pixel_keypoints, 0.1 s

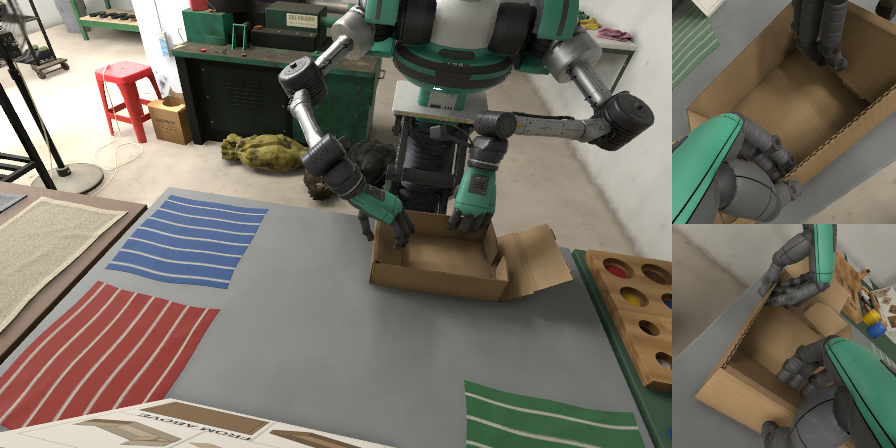R 98 25 773, 8 78 62, 98 4 -17, 42, tips 15 22 124, 21 78 125, 5 79 125, -12 76 122, -28 75 109. L 259 2 811, -2 60 80, 27 -77 58, 0, tips 17 -38 124, 24 -51 124, 4 -49 125, -12 -47 121, -28 -49 109. Base. Camera 1357, 5 -76 -65

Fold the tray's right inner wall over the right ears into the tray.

R546447500534518499557520503t500503500i500496500m500498500r500500500l500500500 L632450507616497510615510505t499464481i495516492m500507497r500502499l500500500 B500500500
